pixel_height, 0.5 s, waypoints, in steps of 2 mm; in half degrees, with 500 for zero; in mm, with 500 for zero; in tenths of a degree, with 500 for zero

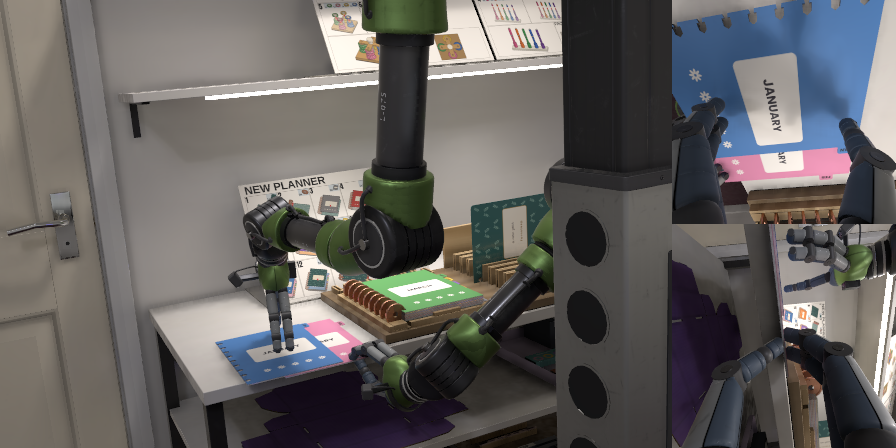R 3 513 1245, -57 -7 82, 4 -100 -6, 0, tips 0 -7 144, 12 6 146, -12 6 145. L -146 478 1328, 1 100 -1, -17 1 99, 126, tips 0 72 145, 12 -71 147, -12 -71 147. Base. Camera 1295, -2 21 98, 100 8 0

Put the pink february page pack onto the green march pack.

R360358391t500527482i500477487m500479489 L245344403500473501500t500500500i500500500m500500500 B500500500
